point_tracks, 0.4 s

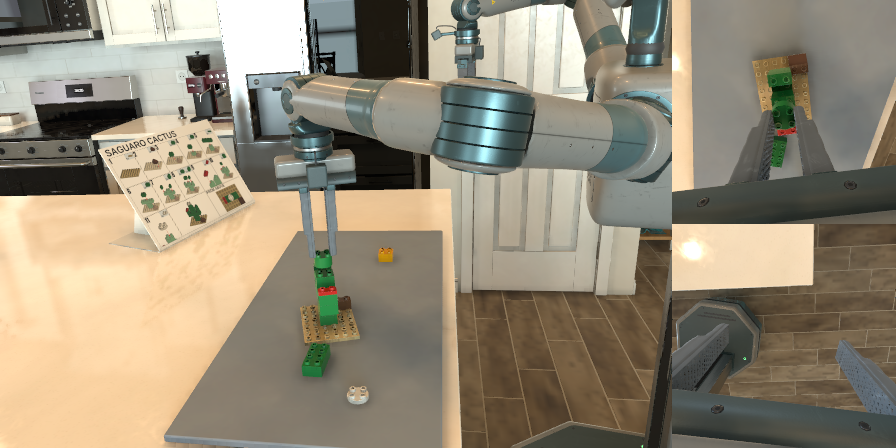R 375 -346 1608, 7 94 34, 36 -35 87, 128. L -24 42 972, 7 93 35, 99 -11 9, 24. Base. Camera 537, -7 -94 -35
0: (465.8, 59.5, 1.567)
1: (461.4, 107.0, 1.544)
2: (469.3, 98.8, 1.672)
10: (315.1, 180.9, 0.930)
11: (333.7, 245.7, 0.974)
12: (308.4, 248.7, 0.970)
base: (0.000, 0.000, 0.000)

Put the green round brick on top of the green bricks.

10: (315.9, 184.3, 0.932)
11: (327.6, 249.6, 0.975)
12: (316.1, 251.0, 0.973)
